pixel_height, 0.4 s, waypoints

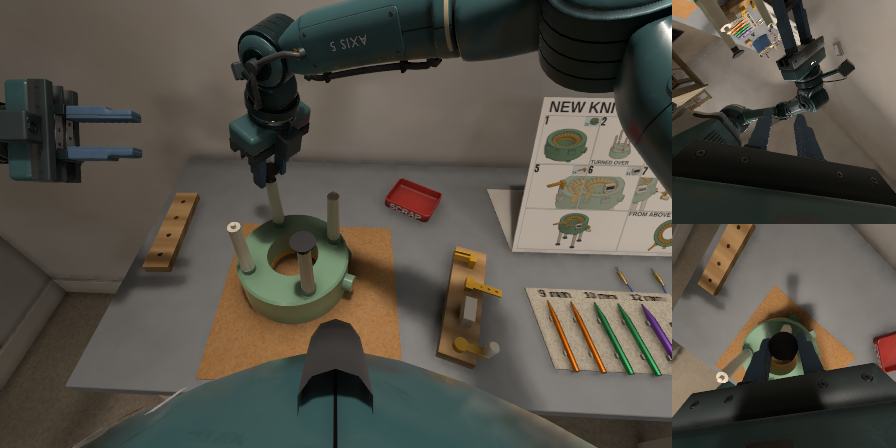R -109 351 417, -19 97 15, 64 0 77, 34. L -246 220 331, 100 0 0, 1 -70 71, 30. Base. Head 0 49. Camera 552, 0 75 66, 100 0 0

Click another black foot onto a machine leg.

R270174198501500500491 L126134332500500500500 B500500500
